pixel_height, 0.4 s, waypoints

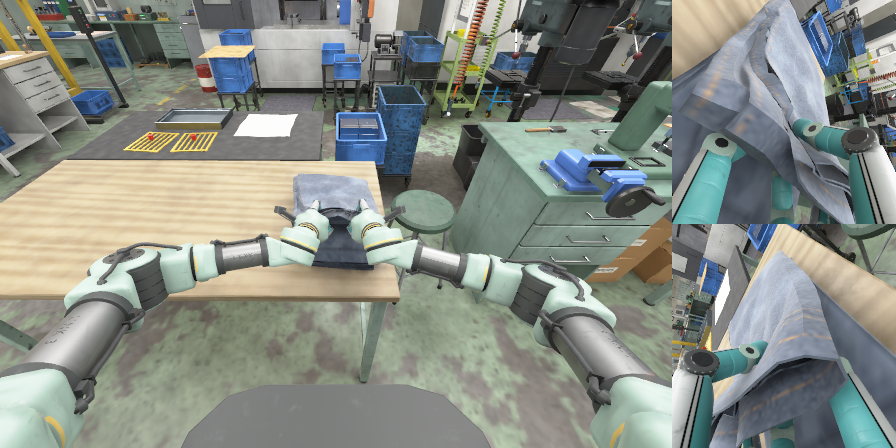R 68 518 575, -13 45 88, 5 89 -45, 5, tips 0 -22 145, 5 -1 145, -5 1 145. L -49 516 575, 13 45 89, 4 -89 45, 7, tips 0 18 146, 5 -6 141, -5 -6 142. Base. Head 0 43. Camera 642, 0 69 73, 100 0 0

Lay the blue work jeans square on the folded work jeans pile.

R359234087513500500516t500521489i470487475m529485475 L319234087512500500502t500476487i483514485m519515484 B500500500
